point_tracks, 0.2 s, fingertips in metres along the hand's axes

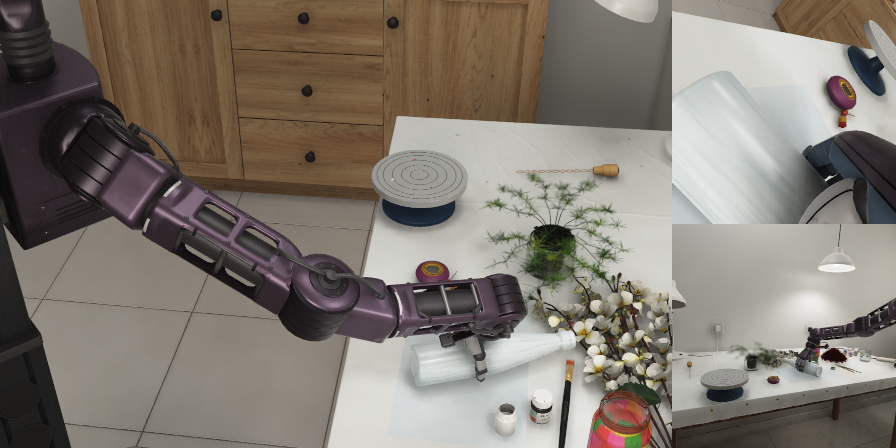R 210 210 1468, 15 84 52, -25 -48 84, 51, tips 14 9 104, 18 72 105, 3 72 105, -11 74 102, -24 74 92. Camera 1809, -2 -81 -59
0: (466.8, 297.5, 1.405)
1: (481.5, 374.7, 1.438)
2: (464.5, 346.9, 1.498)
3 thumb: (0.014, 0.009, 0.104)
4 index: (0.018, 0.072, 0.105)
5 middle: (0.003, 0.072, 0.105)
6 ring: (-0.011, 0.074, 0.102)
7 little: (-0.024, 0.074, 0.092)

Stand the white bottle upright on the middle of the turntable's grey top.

0: (467.0, 288.4, 1.397)
1: (479.9, 363.1, 1.436)
2: (466.5, 341.5, 1.483)
3 thumb: (0.016, 0.047, 0.093)
4 index: (0.017, 0.049, 0.101)
5 middle: (0.003, 0.059, 0.102)
6 ring: (-0.011, 0.068, 0.102)
7 little: (-0.023, 0.071, 0.092)
